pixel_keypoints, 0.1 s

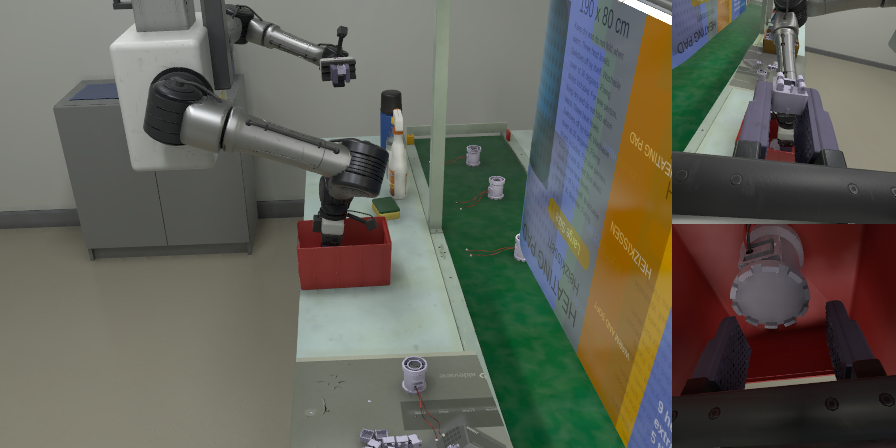R -18 67 1773, -10 88 46, 4 47 -88, 62. L 15 -400 1845, 12 42 -90, -99 9 -9, 21. Base. Camera 1712, -4 -88 -47

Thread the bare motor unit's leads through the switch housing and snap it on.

R497476500491526500493549500 L499263500501278501508276499 B500500500
